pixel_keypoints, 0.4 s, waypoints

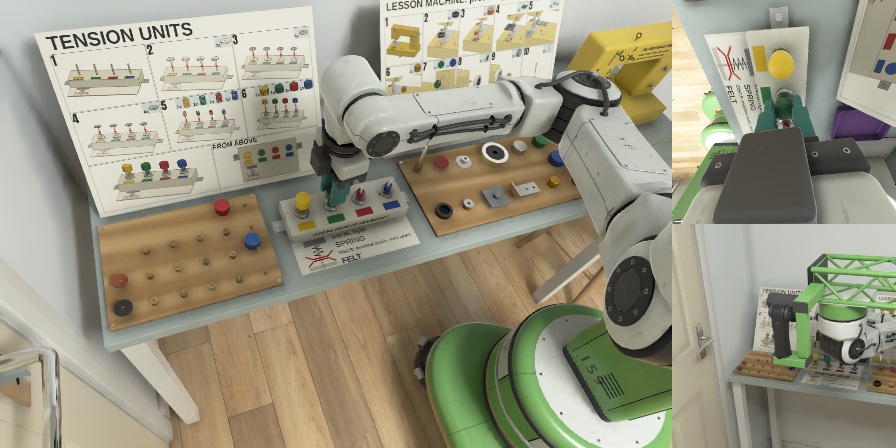R -4 -57 802, -12 54 83, -45 -78 44, 25. Base. Camera 704, 12 -54 -83

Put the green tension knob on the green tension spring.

R504380502490461501501439502 B500500500
